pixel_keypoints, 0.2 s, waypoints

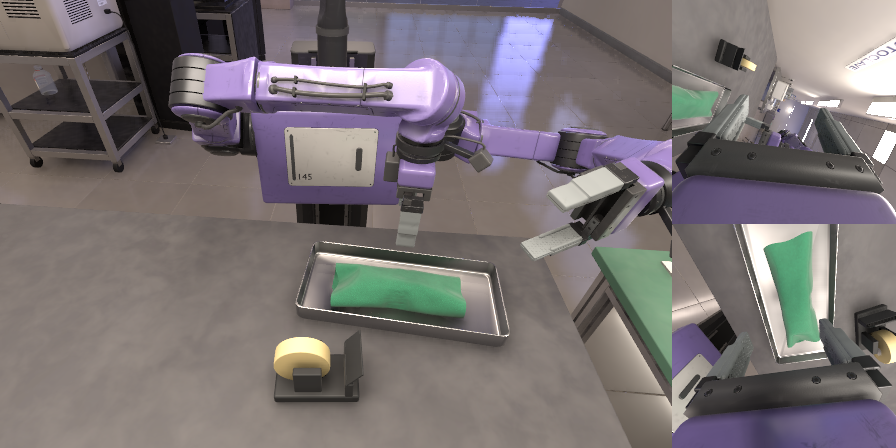R 118 -10 633, -1 76 65, -16 64 -75, 94. L 261 2 467, -93 34 -14, -10 -60 -80, 94. Base. Camera 566, 1 -76 -65

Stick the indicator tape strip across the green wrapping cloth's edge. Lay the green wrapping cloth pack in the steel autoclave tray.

done
